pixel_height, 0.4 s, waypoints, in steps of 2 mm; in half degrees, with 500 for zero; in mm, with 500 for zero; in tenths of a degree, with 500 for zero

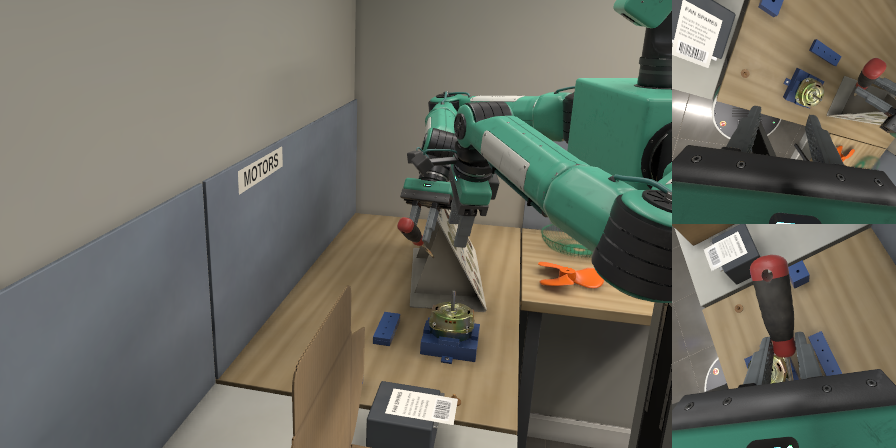R 179 460 1269, -27 82 -51, -86 3 51, 26. L 216 366 1045, -7 94 34, 0 -35 94, 53. Base. Camera 1563, 0 32 95, 100 0 0

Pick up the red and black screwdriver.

R438232561487440507474 L452208608547500500500 B500500500
